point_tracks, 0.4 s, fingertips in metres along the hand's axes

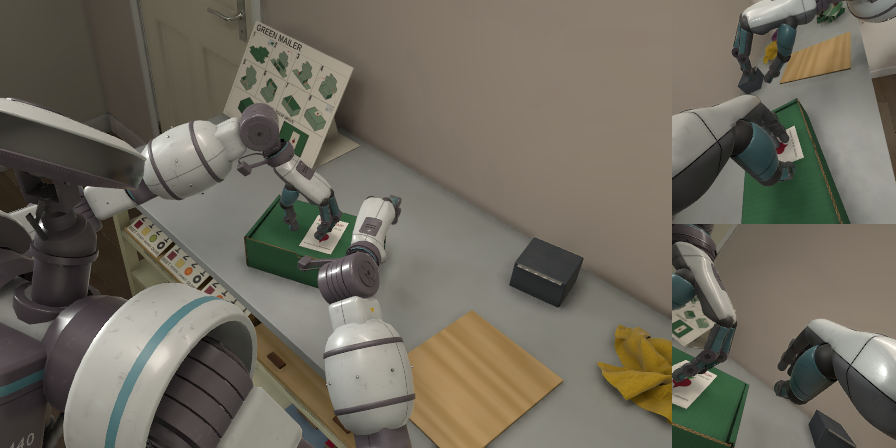R 97 5 1372, 27 11 96, 30 -95 3, 19, tips 21 38 153, 29 77 155, 6 78 154. L -64 7 1465, -7 76 65, -97 -20 14, 37, tips 21 -30 153, 30 -87 155, 6 -87 155. Base. Camera 1059, 2 -77 -63
0: (368.9, 218.6, 1.258)
1: (378.9, 234.3, 1.372)
2: (384.4, 216.5, 1.373)
3 thumb: (0.021, 0.038, 0.153)
4 index: (0.029, 0.077, 0.155)
5 middle: (0.006, 0.078, 0.154)
10: (308.3, 182.7, 1.387)
11: (293.7, 223.4, 1.469)
12: (318.6, 228.7, 1.461)
13 thumb: (0.021, -0.030, 0.153)
14 index: (0.030, -0.087, 0.155)
15 middle: (0.006, -0.087, 0.155)
base: (0.000, 0.000, 0.000)

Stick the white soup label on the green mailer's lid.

0: (369.1, 218.9, 1.259)
1: (379.1, 234.5, 1.374)
2: (384.6, 216.9, 1.375)
10: (307.6, 196.0, 1.403)
11: (293.0, 235.6, 1.484)
12: (317.6, 241.0, 1.476)
15 middle: (0.005, -0.087, 0.155)
